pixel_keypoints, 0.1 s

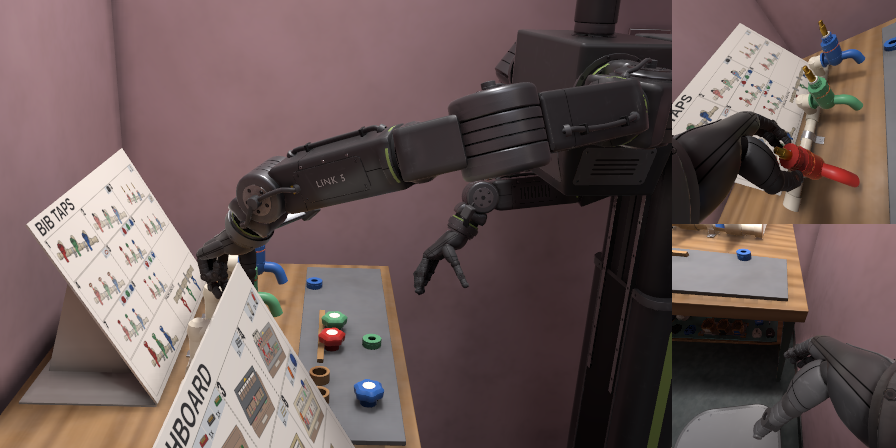R 216 128 1451, 6 97 -22, -89 16 43, 81, tips 13 -10 103, 18 89 104, 3 90 105, -11 90 102, -24 88 86. L -148 100 1008, -2 95 31, 75 22 -63, 35, tips 14 -15 104, 21 -64 105, 5 -62 105, -8 -35 50, -18 -34 45. Camera 570, 3 -94 -33

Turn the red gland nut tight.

R598506500 L396483499416606512381598493t499500500i500500500m500500500r500500504l501501503
